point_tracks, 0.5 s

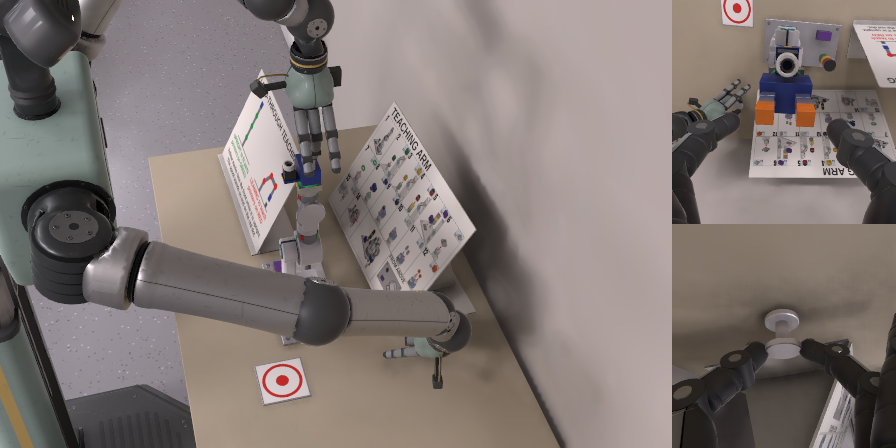R 189 238 1740, -4 22 97, -100 1 -4, 22, tips 0 -21 144, 23 85 143, 0 19 146, -23 87 141. L -48 -150 1475, -3 71 70, -25 -69 68, 65, tips 0 42 145, 23 -102 129, 0 -41 147, -23 -102 129. Base. Camera 1432, 3 -71 -71
0: (438.4, 335.6, 1.623)
1: (439.4, 341.3, 1.741)
2: (418.4, 341.6, 1.739)
3: (0.000, -0.021, 0.144)
4: (0.023, 0.085, 0.143)
5: (0.000, 0.019, 0.146)
6: (-0.023, 0.087, 0.141)
10: (307.7, 76.9, 1.391)
11: (301.5, 120.0, 1.504)
12: (312.9, 150.8, 1.446)
13: (0.000, 0.042, 0.145)
14: (0.023, -0.102, 0.129)
15: (0.000, -0.041, 0.147)
16: (-0.023, -0.102, 0.129)
base: (0.000, 0.000, 0.000)

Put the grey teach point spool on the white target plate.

0: (391.7, 333.1, 1.579)
1: (392.6, 339.0, 1.696)
2: (378.4, 339.0, 1.695)
3: (0.000, -0.011, 0.141)
4: (0.023, 0.088, 0.141)
5: (0.000, 0.003, 0.140)
6: (-0.023, 0.083, 0.143)
10: (307.3, 76.9, 1.390)
11: (301.1, 119.9, 1.504)
12: (312.7, 151.1, 1.445)
